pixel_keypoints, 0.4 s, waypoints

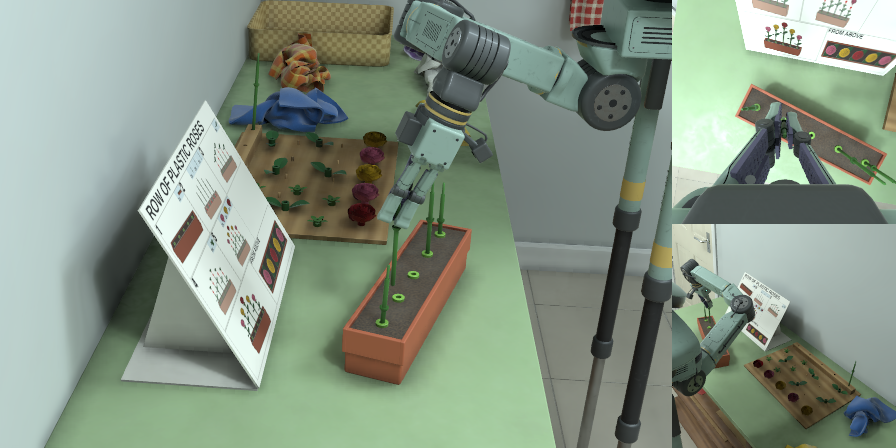R 83 -18 1374, -40 84 37, -10 -44 89, 6. Base. Camera 806, 3 -90 -44

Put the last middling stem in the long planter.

R602382506566497508564488504 B500500500
